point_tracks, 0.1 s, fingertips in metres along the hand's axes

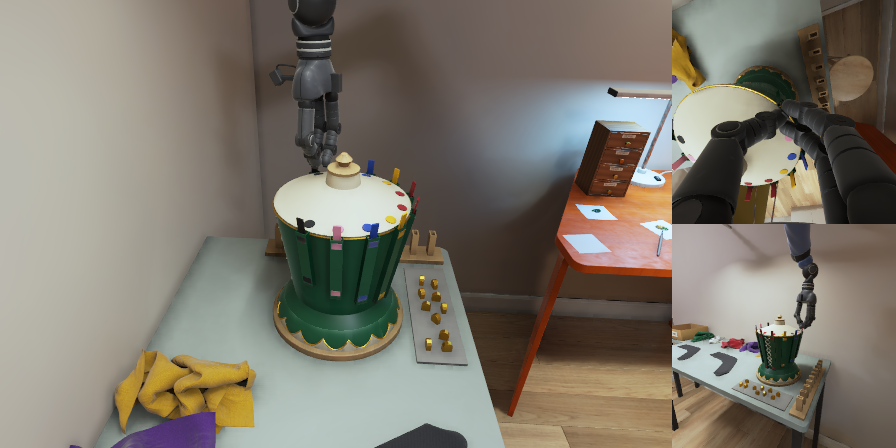R -35 -129 848, 1 89 46, 40 -42 81, 0, tips 0 -8 176, 15 6 178, -15 4 177. Base. Camera 619, 3 -85 -52
0: (314.3, 90.2, 0.793)
1: (314.1, 156.7, 0.840)
2: (318.7, 153.5, 0.856)
3 thumb: (0.000, -0.008, 0.176)
4 index: (0.015, 0.006, 0.178)
5 middle: (-0.015, 0.004, 0.177)
base: (0.000, 0.000, 0.000)

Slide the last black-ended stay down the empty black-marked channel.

0: (314.8, 93.1, 0.795)
1: (314.5, 159.2, 0.842)
2: (319.0, 156.0, 0.858)
3 thumb: (0.000, -0.001, 0.173)
4 index: (0.015, -0.001, 0.174)
5 middle: (-0.015, 0.000, 0.175)
